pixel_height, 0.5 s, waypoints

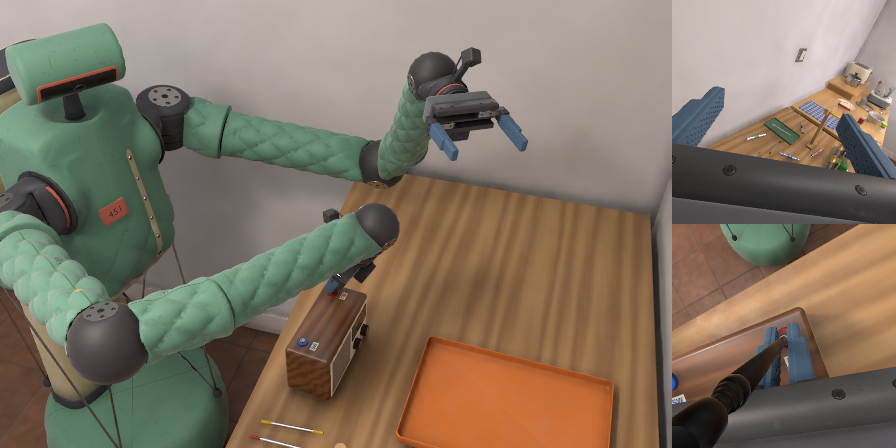R -10 1028 1067, -37 90 23, 54 0 84, 9. L 233 636 966, 31 7 -95, -95 -7 -32, 110. Base. Camera 1171, 0 63 77, 100 0 0

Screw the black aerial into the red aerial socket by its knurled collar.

R331283143500587500491 L486146536 B500500500
